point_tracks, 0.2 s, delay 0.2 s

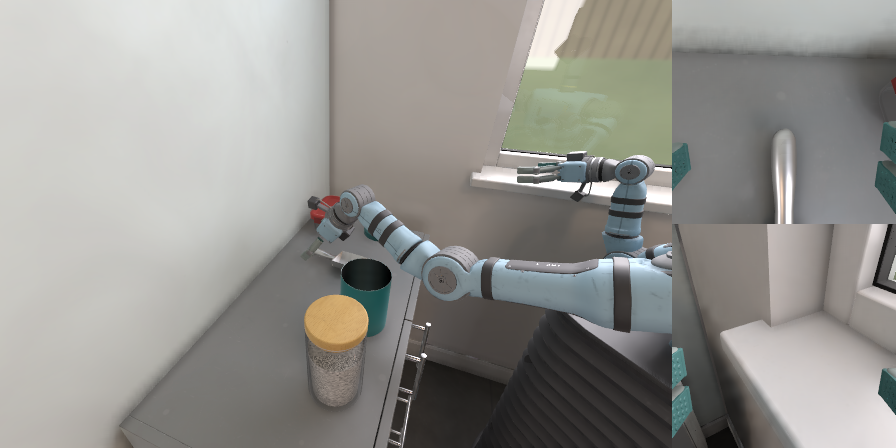R 577 -161 903, -57 -14 81, 80 -30 52, 120. L -55 46 839, -44 42 79, 47 -65 60, 117. Camera 542, 1 -86 -51
0: (576.3, 169.0, 0.806)
1: (515.9, 174.2, 0.867)
2: (538.1, 164.6, 0.939)
10: (334.3, 221.4, 0.744)
11: (327.3, 223.6, 0.881)
12: (302.2, 257.2, 0.798)

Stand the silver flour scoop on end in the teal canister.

0: (576.0, 169.1, 0.806)
1: (515.7, 174.2, 0.867)
2: (537.9, 164.7, 0.940)
10: (334.4, 232.8, 0.775)
11: (322.4, 240.5, 0.893)
12: (309.3, 258.7, 0.847)
